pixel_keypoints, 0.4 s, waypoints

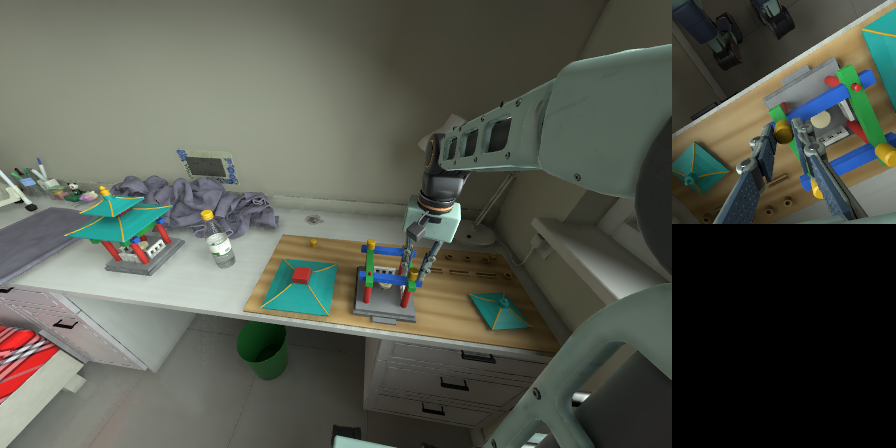R 189 110 540, 0 81 59, -92 -24 32, 23. Base. Camera 589, 0 -80 -59

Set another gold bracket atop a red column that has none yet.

R587516521580574524572571511 B500500500
